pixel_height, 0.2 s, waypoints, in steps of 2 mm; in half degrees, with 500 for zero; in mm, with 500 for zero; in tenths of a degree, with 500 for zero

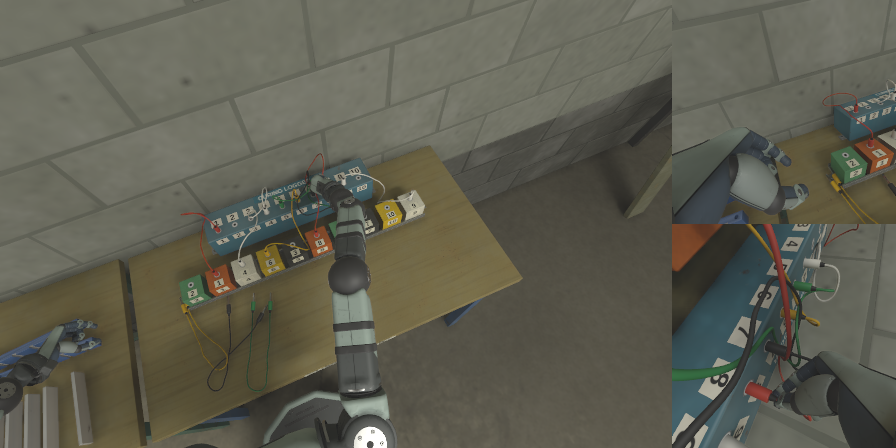R -92 963 655, 23 66 72, -95 0 30, 0, tips 6 41 103, 14 42 105, 5 39 57, -8 35 48. L -637 837 156, 50 82 29, 51 0 -86, 15, tips 13 -20 104, 13 -59 105, 5 -36 62, -8 -34 56. Base. Camera 1915, -6 89 46, 100 6 0

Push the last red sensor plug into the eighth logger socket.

R326182476501500500500t509521491i505478488m500499500r500501499 L093333539501501502501t500500500i500500500m500500500r500500500 B500500500
